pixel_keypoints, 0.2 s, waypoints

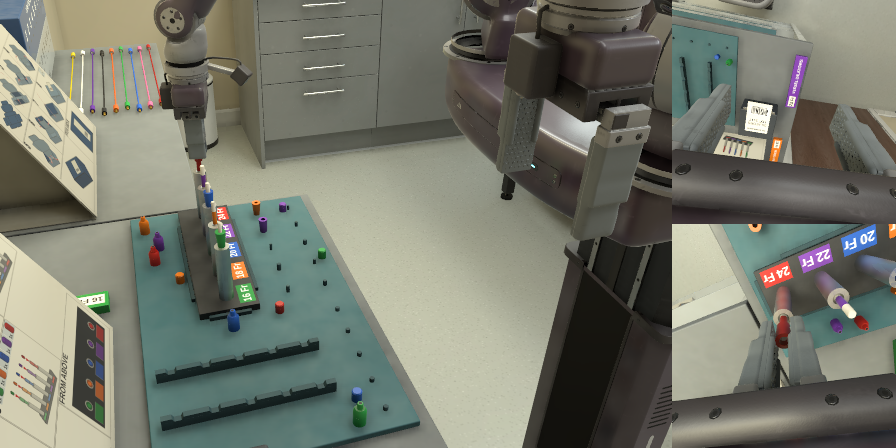R -235 -128 1103, 0 85 53, 12 53 -84, 14. L 163 -29 492, -1 85 53, 30 51 -81, 94. Base. Camera 644, 1 -84 -54

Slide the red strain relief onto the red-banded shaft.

R354301509362397503362404514 L746203500 B500500500
